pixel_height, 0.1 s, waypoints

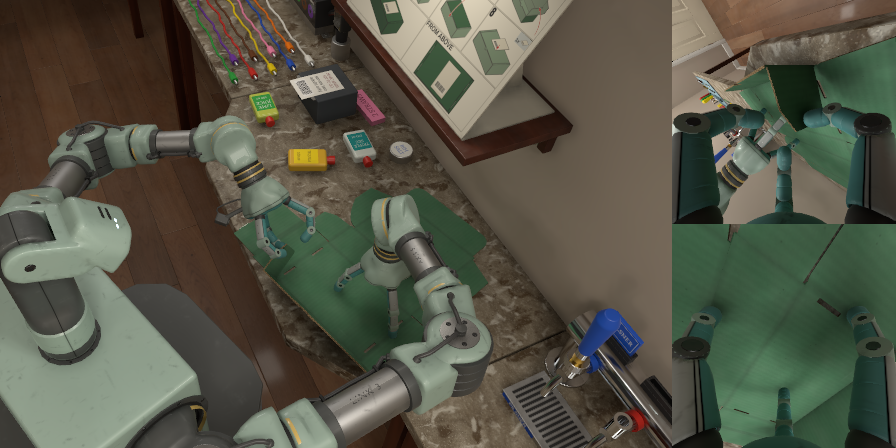R 157 1060 688, 0 100 0, -70 0 -72, 142, tips 0 -82 146, 72 42 147, -71 41 147. L -19 995 745, 51 67 -54, -45 74 49, 48, tips 0 32 133, 27 -16 132, -28 -16 132. Base. Camera 1075, 5 77 63, 100 -7 0

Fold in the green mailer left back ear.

R377301000500500500492t500510503i484487506m509491504 L284243088500500500501t500500500i499500501m500499500 B500500500
